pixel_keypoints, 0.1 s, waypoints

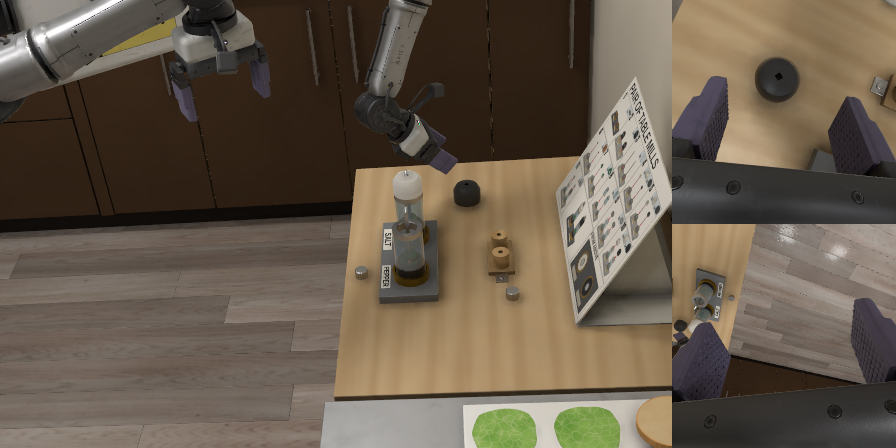R -147 -169 1435, 11 81 57, -89 34 -31, 94. L 213 -143 2192, 77 44 46, 18 54 -82, 78. Base. Camera 2127, -11 -81 -57

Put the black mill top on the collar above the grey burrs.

R372183500 L587375512637431515620397514 B500500500
